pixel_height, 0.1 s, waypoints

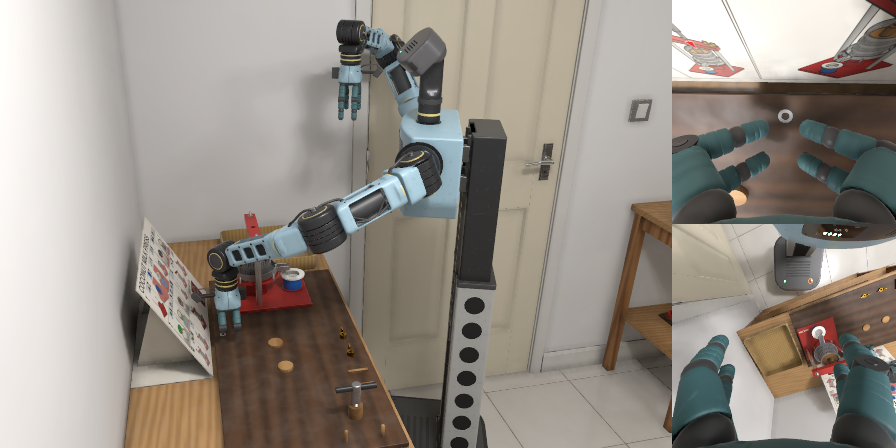R 45 441 1838, 0 100 0, -13 0 -99, 112, tips 19 -66 131, 19 66 131, -19 66 131, -19 -66 131. L -275 942 1438, 0 100 -1, -23 1 97, 26, tips 19 21 109, 19 -21 109, -19 -21 109, -19 21 109. Base. Camera 967, 0 40 92, 100 -1 0

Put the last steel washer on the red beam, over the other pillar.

R349109526500500500500 L229331017501499500499t500500499i500500500m500500500r500500500 B500500500
